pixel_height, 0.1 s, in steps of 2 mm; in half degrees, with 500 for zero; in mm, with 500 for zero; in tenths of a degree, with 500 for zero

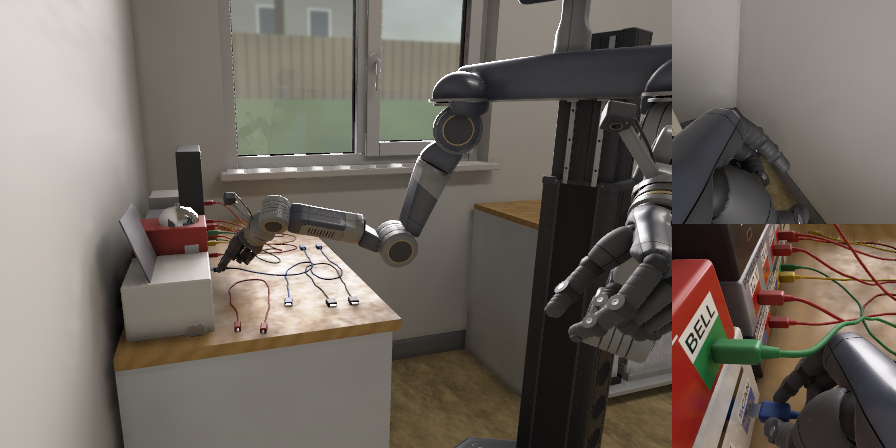R -290 373 1106, -63 77 -7, -9 2 100, 5, tips 14 33 124, 16 61 126, 7 46 62, -10 43 55, -22 42 50. L 214 180 387, -73 68 2, 4 1 100, 18, tips 15 -24 124, 15 -71 125, 6 -43 74, -10 -40 66, -21 -39 60. Base. Camera 1175, 0 23 97, 100 0 0

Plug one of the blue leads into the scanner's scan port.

R220265401500500500495t502515495i502484495r500500500l500500500 L570315498500500500501t500500500i500500500m500500500r500500499l500500500 B500500500
